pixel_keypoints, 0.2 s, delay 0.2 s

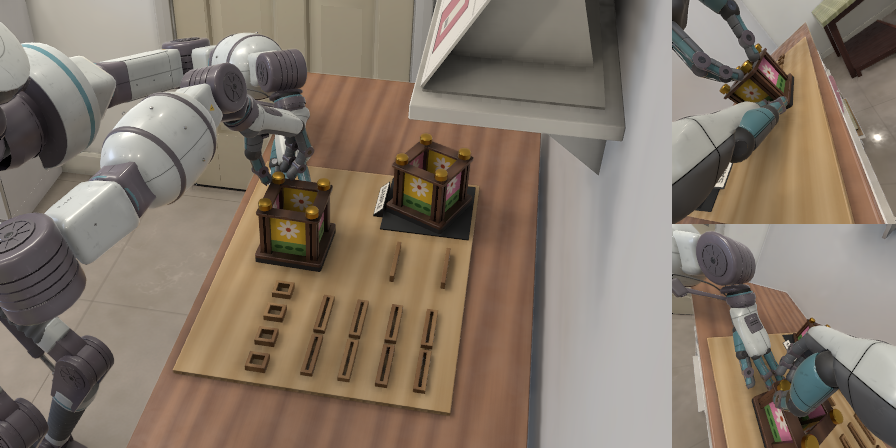R -108 -98 1685, 1 77 64, 86 -34 39, 26, tips 21 35 153, 34 81 155, 9 81 154. L -73 -62 1865, 18 80 57, -16 -55 82, 36, tips 73 -128 92, 38 -178 119, 6 -190 125. Base. Camera 1114, 0 -78 -62

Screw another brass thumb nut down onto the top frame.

R437339500432426501449416499t500503500i500491500m499497500 L453388498462450498465467506t500500500i505503502m499507508
